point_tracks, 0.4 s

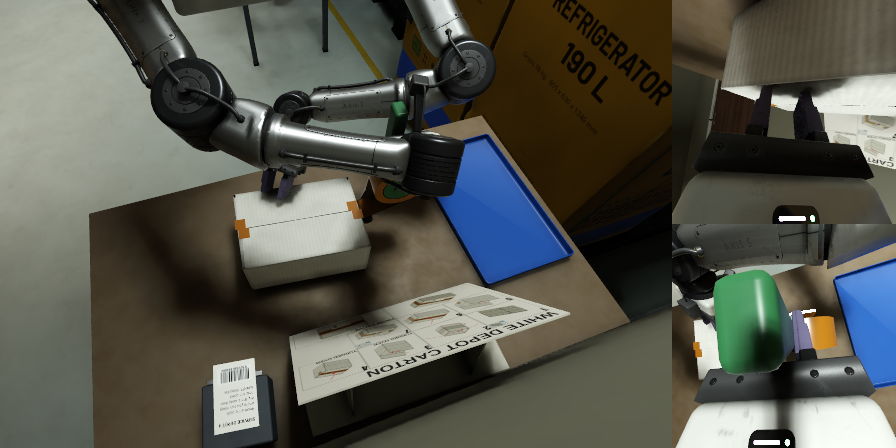R 98 -137 654, -17 -33 93, 98 -18 12, 22. L -132 -77 811, -28 87 41, 90 39 -20, 30. Base. Camera 808, 2 -49 -87
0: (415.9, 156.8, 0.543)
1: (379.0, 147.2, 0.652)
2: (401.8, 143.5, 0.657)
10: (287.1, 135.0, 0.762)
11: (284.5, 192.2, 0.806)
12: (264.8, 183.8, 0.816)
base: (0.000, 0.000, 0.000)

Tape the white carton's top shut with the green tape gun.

0: (417.4, 147.5, 0.522)
1: (384.1, 138.0, 0.632)
2: (395.3, 136.4, 0.635)
10: (287.5, 136.2, 0.764)
11: (285.0, 193.1, 0.808)
12: (265.2, 184.8, 0.818)
